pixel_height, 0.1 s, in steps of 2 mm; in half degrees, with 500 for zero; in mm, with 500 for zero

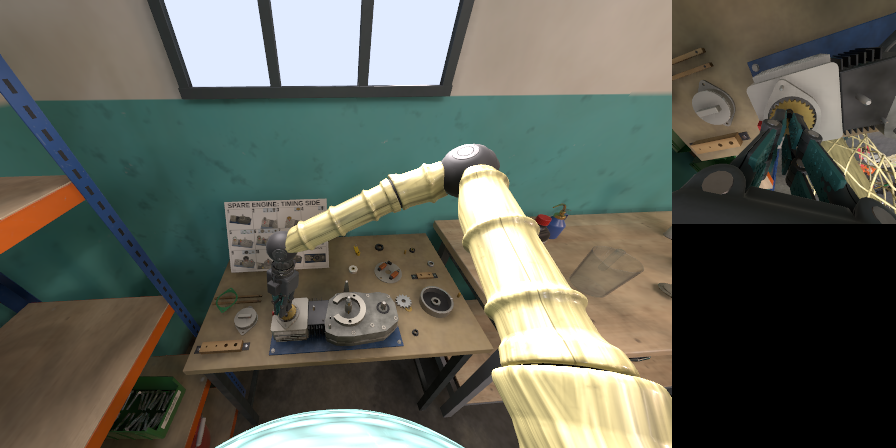R -169 648 403, -10 98 -18, 87 0 -48, 7. Camera 1577, 0 61 79, 100 0 0

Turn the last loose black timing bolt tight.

R281305464500546500493
